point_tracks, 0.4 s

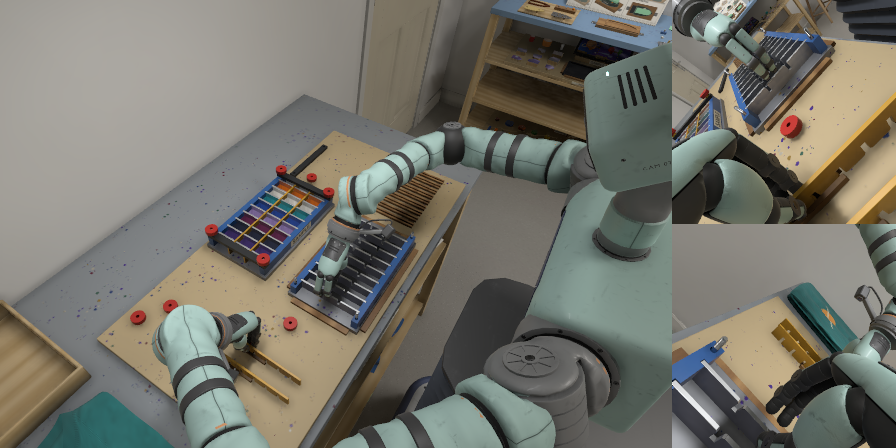R -14 130 855, -10 71 69, -51 56 -65, 14, tips 13 26 104, 20 53 105, 5 53 105. L -165 228 791, -5 67 74, -53 61 -59, 0, tips 12 -34 105, 20 -46 106, 5 -46 105. Base. Camera 784, 5 -68 -73
0: (333.9, 247.2, 0.772)
1: (332.5, 281.5, 0.866)
2: (323.9, 292.3, 0.844)
3: (0.013, 0.026, 0.104)
4: (0.020, 0.053, 0.105)
5: (0.005, 0.053, 0.105)
10: (239.9, 311.0, 0.702)
11: (243.9, 348.2, 0.785)
12: (250.9, 340.0, 0.796)
13: (0.012, -0.034, 0.105)
14: (0.020, -0.046, 0.106)
15: (0.005, -0.046, 0.105)
base: (0.000, 0.000, 0.000)

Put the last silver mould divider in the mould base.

0: (329.4, 207.3, 0.796)
1: (332.0, 244.2, 0.892)
2: (317.3, 254.1, 0.869)
3: (0.013, 0.021, 0.104)
4: (0.020, 0.057, 0.105)
5: (0.005, 0.057, 0.105)
10: (248.0, 281.7, 0.673)
11: (251.3, 324.4, 0.754)
12: (257.4, 315.6, 0.767)
13: (0.013, -0.048, 0.099)
14: (0.018, -0.035, 0.102)
15: (0.005, -0.040, 0.102)
